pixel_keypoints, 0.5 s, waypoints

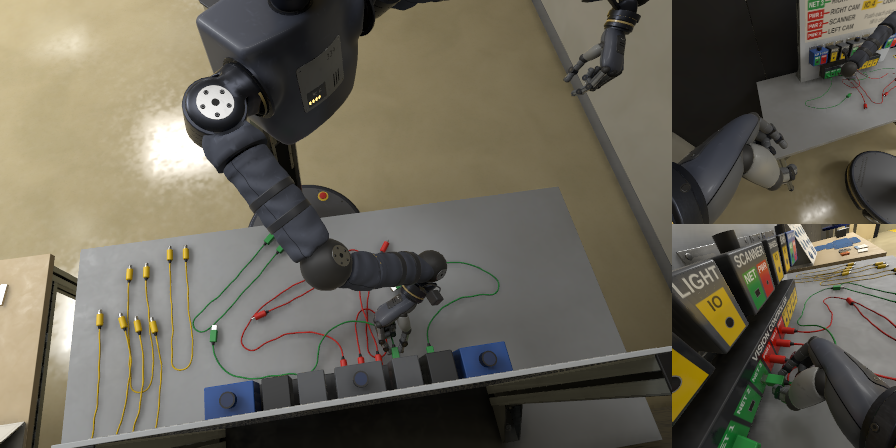R 138 298 1021, 12 94 30, -99 13 -1, 5, tips 15 31 124, 16 57 125, 7 45 64, -10 43 56, -22 42 51. L 581 -341 1046, -47 44 77, -18 -90 40, 15, tips 15 -25 124, 15 -68 125, 7 -43 74, -10 -40 66, -22 -39 60. Base. Camera 1108, 1 -41 -91

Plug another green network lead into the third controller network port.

R554622505562691495555692495t505535484i508465480m500500500r500500500l501500499 L782236500732285498736298501t500501500i500500500m500500500r500500500l500500500 B500500500
